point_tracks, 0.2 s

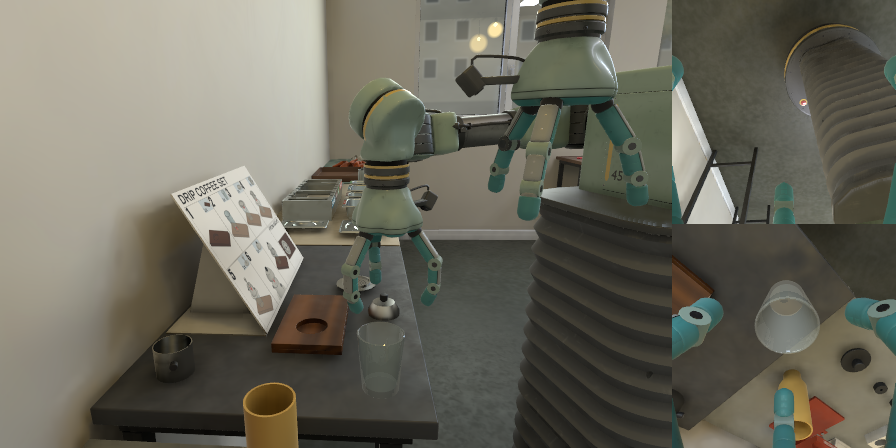R 71 93 583, 3 97 26, 17 25 -95, 96, tips 0 -56 147, 48 28 147, -48 28 147. L 228 -33 438, 2 97 25, -35 -23 91, 142, tips 0 82 147, 71 -41 147, -71 -41 147. Base. Camera 386, -2 -97 -25
0: (385.4, 206.0, 0.553)
1: (374.4, 274.2, 0.639)
2: (398.3, 307.4, 0.528)
3: (0.000, -0.056, 0.147)
4: (0.048, 0.028, 0.147)
5: (-0.048, 0.028, 0.147)
10: (563.4, 71.3, 0.408)
11: (496.2, 181.1, 0.512)
12: (625.8, 206.1, 0.365)
13: (0.000, 0.082, 0.147)
14: (0.071, -0.041, 0.147)
15: (-0.071, -0.041, 0.147)
base: (0.000, 0.000, 0.000)

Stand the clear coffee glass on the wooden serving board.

0: (382.9, 221.3, 0.545)
1: (371.4, 288.6, 0.631)
2: (395.3, 324.9, 0.520)
4: (0.049, 0.028, 0.147)
5: (-0.049, 0.028, 0.147)
10: (563.1, 71.2, 0.408)
11: (496.0, 180.9, 0.512)
12: (625.4, 205.8, 0.365)
